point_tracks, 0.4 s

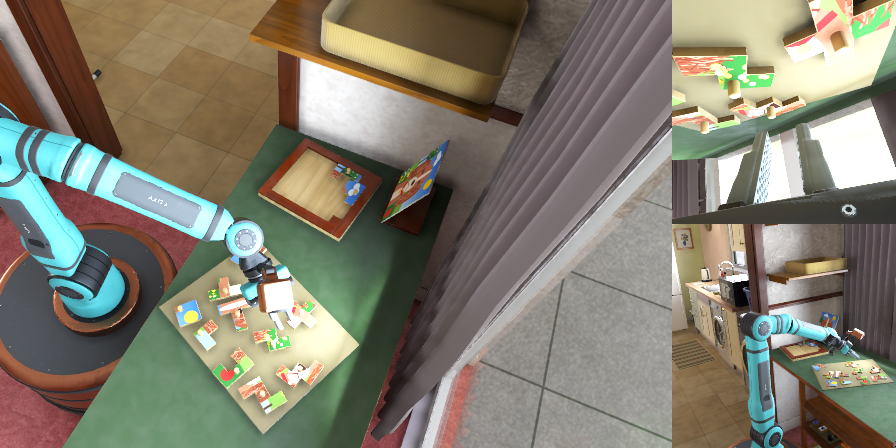R -121 226 1206, 40 88 24, 81 -46 36, 22. Camera 1239, 8 -53 -84
0: (261.4, 275.6, 1.177)
1: (275.9, 324.4, 1.199)
2: (291.2, 314.7, 1.214)

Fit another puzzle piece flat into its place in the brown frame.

0: (255.1, 319.2, 1.143)
1: (255.0, 371.5, 1.159)
2: (273.5, 367.0, 1.168)
